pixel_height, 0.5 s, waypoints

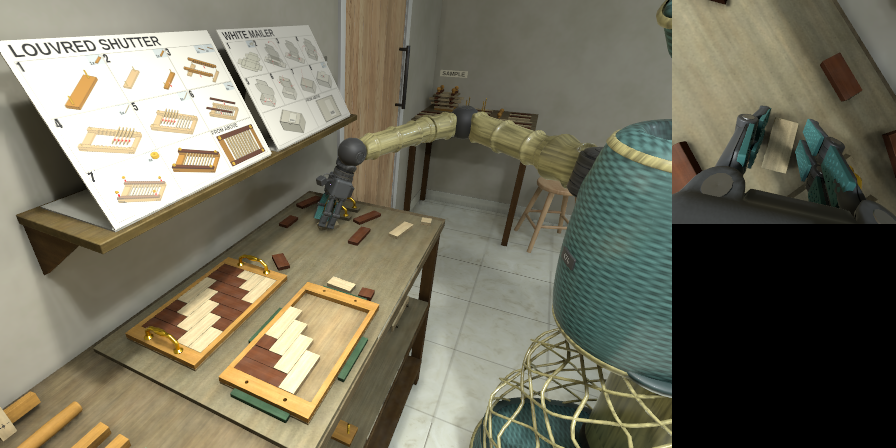R -33 588 1134, -36 93 -10, -29 -1 96, 45. Camera 634, 0 47 88, 100 0 0

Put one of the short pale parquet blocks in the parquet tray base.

R324217046500500500460
